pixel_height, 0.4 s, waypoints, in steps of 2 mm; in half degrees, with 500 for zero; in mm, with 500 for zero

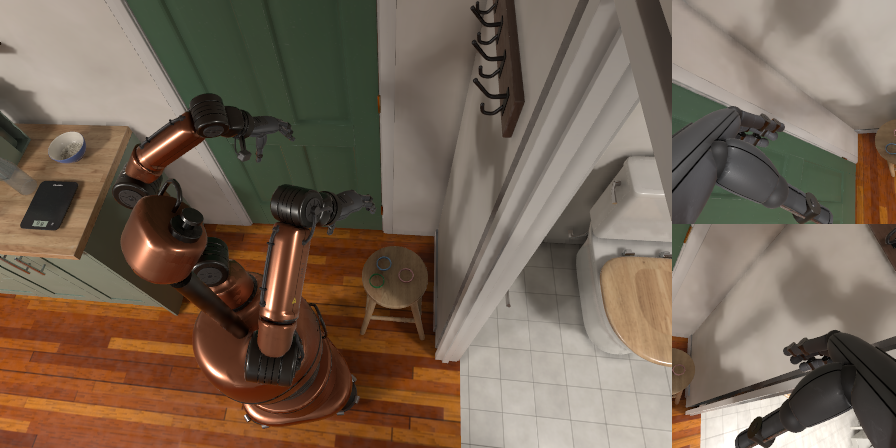R -62 846 468, 0 100 0, 78 0 62, 81, tips 13 -10 103, 18 89 104, 3 90 105, -11 90 102. L -241 861 683, 0 100 0, -78 0 -62, 81, tips 13 10 103, 18 -89 104, 3 -89 105, -11 -90 102. Camera 2317, -9 88 47, 99 10 0

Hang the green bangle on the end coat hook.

R351236686 L282170678
